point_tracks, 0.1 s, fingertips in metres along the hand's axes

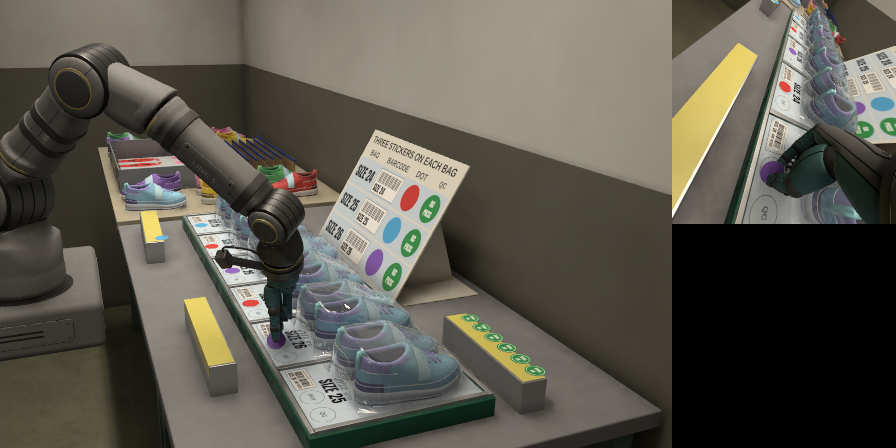R -92 171 1056, -4 100 6, 11 -6 99, 3, tips 13 28 105, 13 50 106, 5 37 63. Base. Camera 505, 1 -95 -30
0: (279.5, 255.7, 1.048)
1: (275.2, 333.3, 1.045)
2: (278.0, 330.1, 1.067)
3 thumb: (0.013, 0.028, 0.105)
4 index: (0.013, 0.050, 0.106)
5 middle: (0.005, 0.037, 0.063)
base: (0.000, 0.000, 0.000)

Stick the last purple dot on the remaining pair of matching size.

0: (276.6, 261.4, 1.030)
1: (275.5, 337.4, 1.047)
2: (278.5, 331.7, 1.069)
